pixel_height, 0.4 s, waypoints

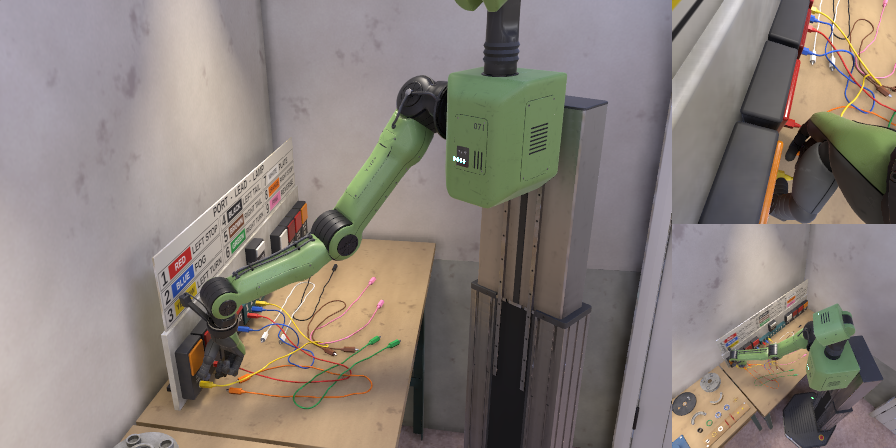R -310 820 1097, -38 84 -38, 38 52 77, 14, tips 18 26 107, 17 68 108, 6 44 74, -10 40 66. Base. Camera 877, -2 39 92, 100 4 0

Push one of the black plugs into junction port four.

R233349101509490501499t500501499i500499500m500500500 B500500500
